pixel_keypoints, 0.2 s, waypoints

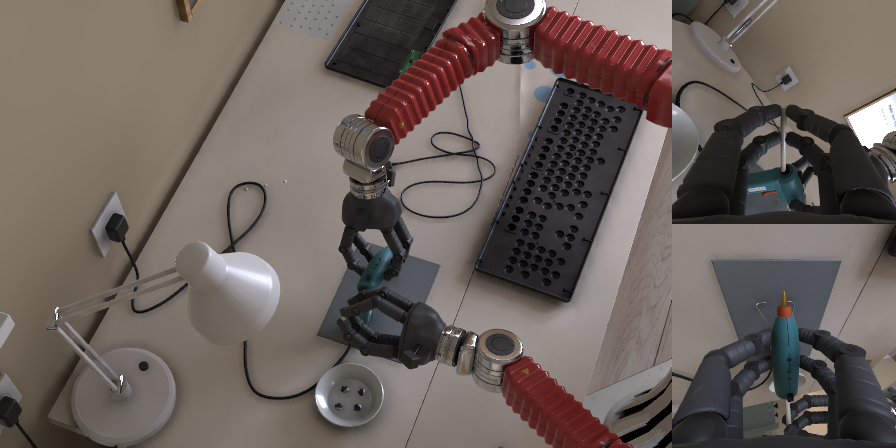R 70 68 1857, 11 82 56, 92 12 -37, 22, tips 18 -18 146, 18 21 146, -18 22 146, -18 -19 146. L 24 138 1739, -92 -28 27, 16 -91 -39, 2, tips 18 8 146, 18 -10 146, -18 -9 146, -18 9 146. Camera 1671, -5 -54 -84

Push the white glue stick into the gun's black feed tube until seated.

R534470500533558498549561501t500535479i500450465m500449464r500548467 L587664501515622501514637500t500491495i500511495m500512494r500490496
